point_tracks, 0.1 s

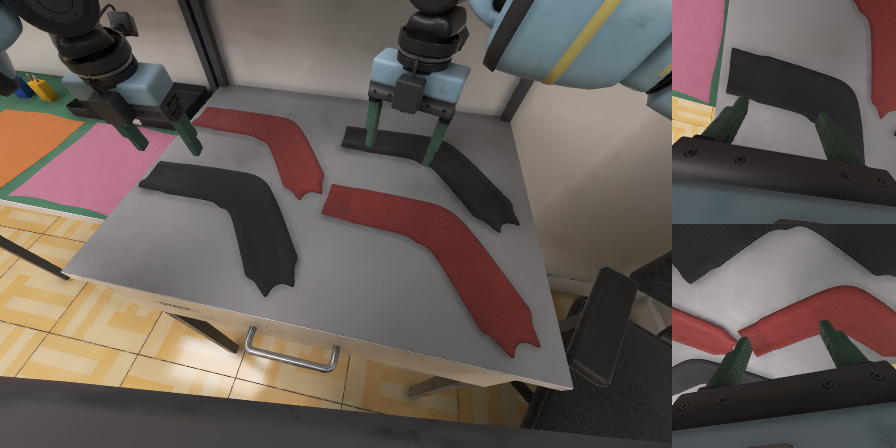R 98 -120 428, -6 63 77, 89 39 -25, 83. L -269 -128 441, 2 47 88, 99 11 -8, 83. Base. Head 5 55. Camera 508, 0 -57 -82
0: (421.4, 61.6, 0.335)
1: (367.7, 135.5, 0.441)
2: (430.7, 156.6, 0.415)
10: (111.2, 71.0, 0.335)
11: (196.9, 145.7, 0.437)
12: (136.0, 140.1, 0.445)
base: (0.000, 0.000, 0.000)
head: (0.085, 0.959)

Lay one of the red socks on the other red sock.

0: (397.8, 62.4, 0.346)
1: (352.8, 133.4, 0.452)
2: (405.4, 157.2, 0.422)
10: (123.9, 67.3, 0.361)
11: (201.1, 136.6, 0.465)
12: (148.0, 131.2, 0.473)
head: (0.083, 0.958)
